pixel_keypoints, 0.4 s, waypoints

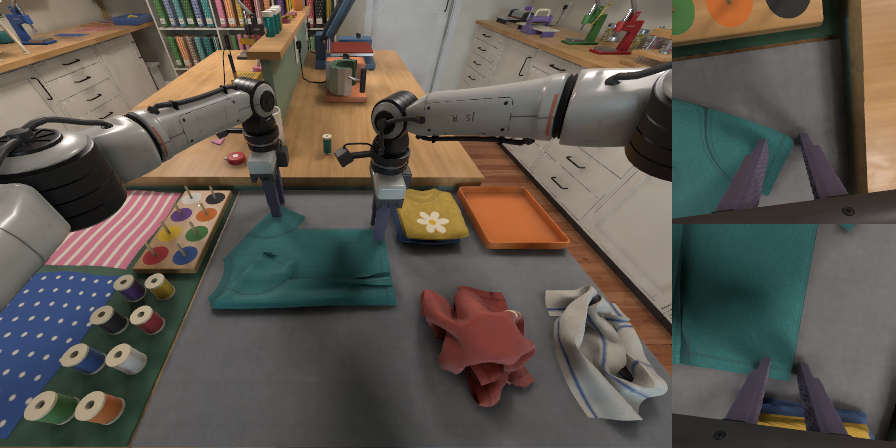R 96 9 580, 0 70 71, -1 -71 70, 36. L -148 -47 636, 0 70 72, -1 -72 70, 42. Base. Head 0 46. Camera 1258, 0 -70 -72

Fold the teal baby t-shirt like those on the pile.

R547445507 L433413506443461505440485506 B500500500 E500501
